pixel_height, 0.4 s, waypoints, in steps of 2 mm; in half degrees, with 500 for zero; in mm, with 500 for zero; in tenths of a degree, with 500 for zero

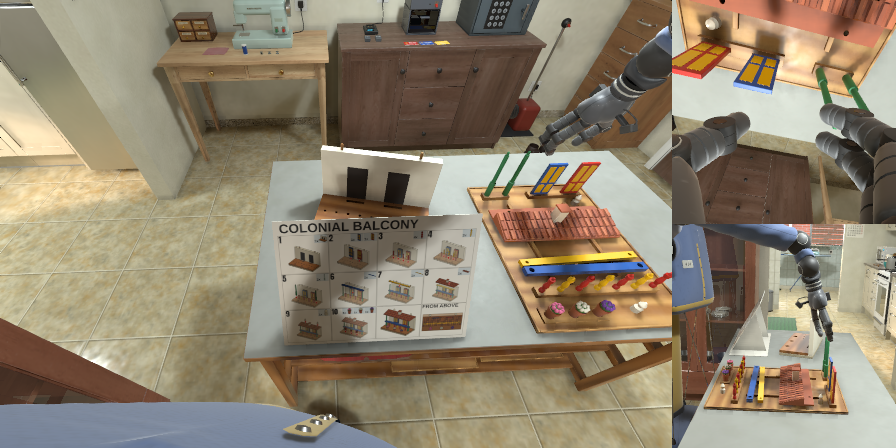R 622 474 699, -2 95 32, -98 4 -20, 66, tips 0 -45 176, 15 44 178, -15 44 178. Base. Camera 1483, 0 76 65, 100 1 0

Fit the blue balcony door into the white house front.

R569152481503497499501t500500500i500500500m500500500 B500500500
